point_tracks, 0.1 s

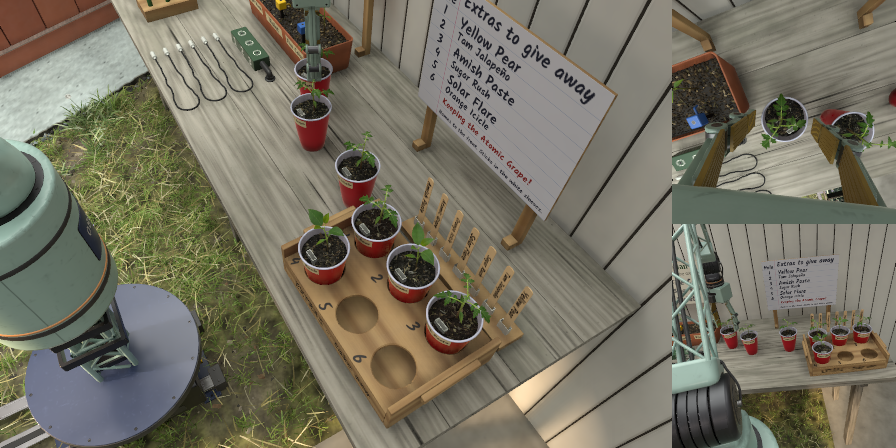R -56 -406 1225, -1 60 80, 6 80 -59, 110. Base. Camera 1672, 1 -59 -80
0: (310.7, 11.5, 1.129)
1: (311.4, 41.8, 1.264)
2: (313.2, 73.9, 1.187)
base: (0.000, 0.000, 0.000)

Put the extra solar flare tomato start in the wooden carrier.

0: (310.9, 17.3, 1.140)
1: (311.6, 46.7, 1.275)
2: (313.4, 78.8, 1.198)
